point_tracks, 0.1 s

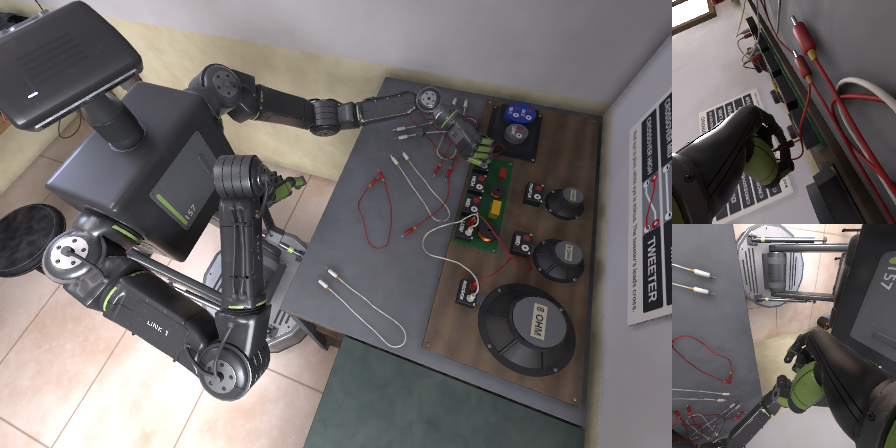R -85 -79 718, 63 -28 73, -65 32 69, 10, tips 17 29 106, 18 65 107, 6 44 74, -10 40 66, -21 39 60. L 424 -191 898, 96 20 18, 10 -89 44, 0, tips 18 -36 106, 19 -56 108, 6 -45 63, -10 -43 56, -22 -41 51. Base. Camera 807, -9 -46 -88
0: (250.5, 199.3, 0.631)
1: (299.7, 183.6, 0.708)
2: (291.6, 189.2, 0.729)
3: (0.017, 0.029, 0.106)
4: (0.018, 0.065, 0.107)
5: (0.006, 0.044, 0.074)
6: (-0.010, 0.040, 0.066)
7: (-0.021, 0.039, 0.060)
10: (452.2, 141.1, 0.876)
11: (491.7, 149.0, 0.902)
12: (492.5, 155.0, 0.894)
13: (0.018, -0.036, 0.106)
14: (0.019, -0.056, 0.108)
15: (0.006, -0.045, 0.063)
16: (-0.010, -0.043, 0.056)
17: (-0.022, -0.041, 0.051)
base: (0.000, 0.000, 0.000)

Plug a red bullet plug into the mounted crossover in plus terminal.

0: (250.6, 199.3, 0.631)
1: (299.8, 183.6, 0.708)
2: (291.7, 189.2, 0.729)
4: (0.018, 0.066, 0.107)
10: (451.9, 141.5, 0.877)
11: (491.3, 149.6, 0.904)
12: (492.0, 155.5, 0.895)
13: (0.020, -0.045, 0.101)
14: (0.020, -0.048, 0.104)
16: (-0.011, -0.043, 0.056)
17: (-0.021, -0.041, 0.051)
